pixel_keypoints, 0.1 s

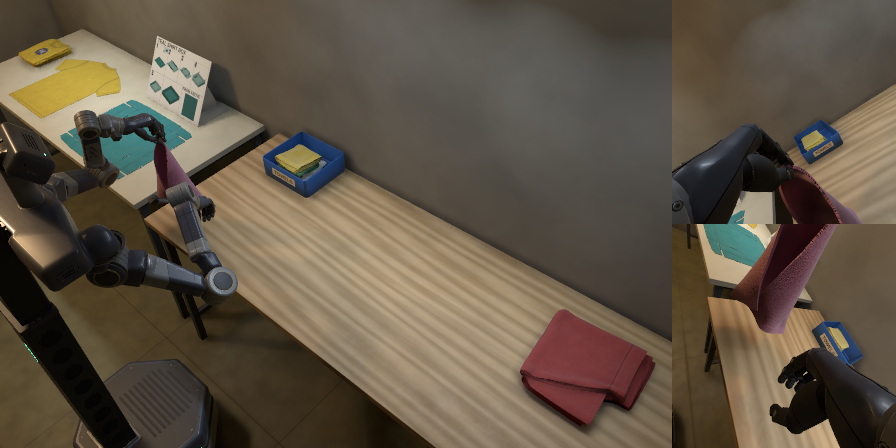R -459 -3 1954, 6 75 66, 5 -66 75, 31, tips 15 24 124, 21 70 125, 4 70 126, -13 70 121, -28 72 109. L -576 -275 1915, 44 50 74, -63 76 -14, 0, tips 15 -42 125, 20 -54 127, 3 -53 127, -12 -47 122, -28 -49 109. Base. Camera 2305, -6 -72 -69

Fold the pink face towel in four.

R355455500361506498365489502t500500500i500500500m500500500r500500500l500500500 L300339500323377500327371500t504467484i499521491m501512494r500500500l500500500 B500500500
